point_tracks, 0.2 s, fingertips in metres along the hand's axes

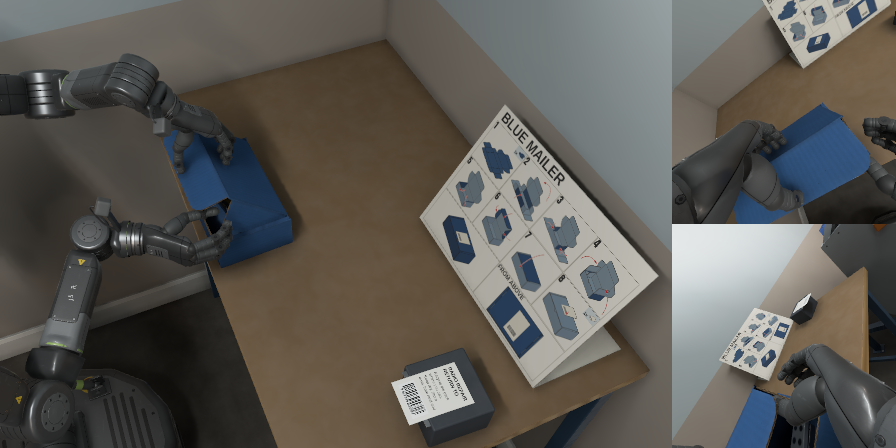R -215 -7 1201, 76 -49 43, 64 68 -35, 24, tips 15 28 124, 21 66 125, 4 68 125, -13 69 122, -27 69 109. L -253 -117 1251, -9 69 72, -90 26 -36, 72, tips 15 -3 124, 21 -90 125, 4 -91 125, -13 -90 122, -27 -92 108. Base. Camera 1941, 0 -62 -78
0: (160.8, 252.5, 1.149)
1: (210.8, 210.9, 1.209)
2: (224.8, 227.1, 1.193)
3 thumb: (0.015, 0.028, 0.124)
4 index: (0.021, 0.066, 0.125)
5 middle: (0.004, 0.068, 0.125)
6 ring: (-0.013, 0.069, 0.122)
7 little: (-0.027, 0.069, 0.109)
10: (198.5, 110.3, 1.165)
11: (178.9, 167.0, 1.235)
12: (225.4, 156.2, 1.268)
13 thumb: (0.015, -0.003, 0.124)
14 index: (0.021, -0.090, 0.125)
15 middle: (0.004, -0.091, 0.125)
16 ring: (-0.013, -0.090, 0.122)
17 little: (-0.027, -0.092, 0.108)
base: (0.000, 0.000, 0.000)

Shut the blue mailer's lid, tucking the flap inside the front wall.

0: (150.6, 263.3, 1.121)
1: (200.4, 218.0, 1.183)
2: (218.4, 239.1, 1.164)
3 thumb: (0.015, 0.022, 0.124)
4 index: (0.021, 0.072, 0.125)
5 middle: (0.004, 0.073, 0.125)
6 ring: (-0.013, 0.073, 0.122)
7 little: (-0.028, 0.075, 0.109)
10: (186.0, 122.6, 1.172)
11: (175.2, 177.8, 1.251)
12: (220.1, 163.0, 1.275)
13 thumb: (0.015, -0.005, 0.124)
14 index: (0.021, -0.089, 0.125)
15 middle: (0.004, -0.089, 0.125)
16 ring: (-0.013, -0.089, 0.122)
